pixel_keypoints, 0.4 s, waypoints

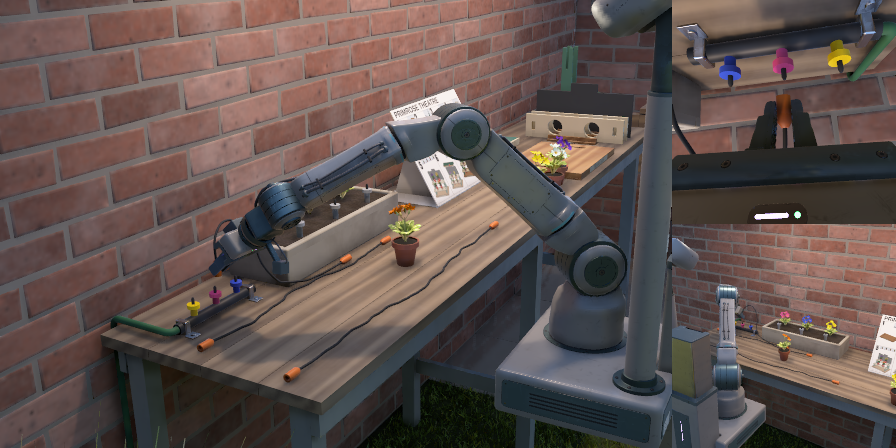R -231 84 1601, -60 52 61, -57 25 -78, 15. Base. Camera 681, -4 -95 -31

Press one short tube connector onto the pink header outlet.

R413523507383563503377569510 B500500500
